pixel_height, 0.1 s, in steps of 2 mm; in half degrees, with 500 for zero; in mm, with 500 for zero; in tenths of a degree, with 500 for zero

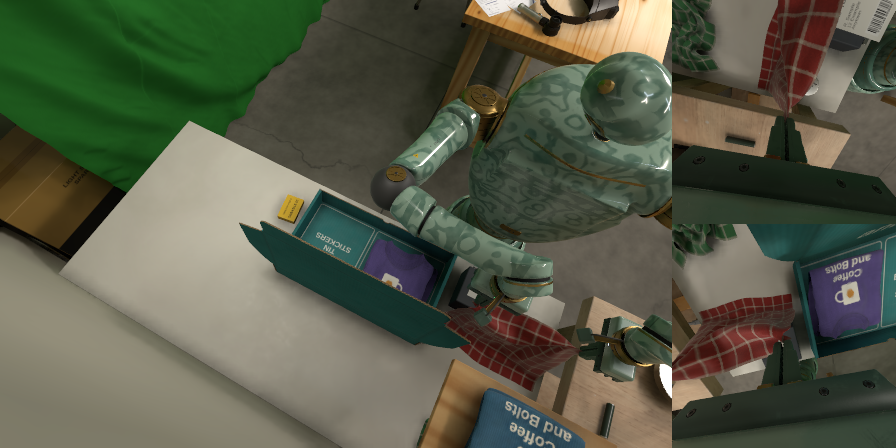R 344 847 180, -1 100 0, -86 -1 52, 2. L 557 855 69, 0 100 0, 45 0 89, 2. Base. Camera 1864, 2 92 39, 100 -2 0

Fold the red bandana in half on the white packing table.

R481298509500496500503 L590354509500503500498 B500500500
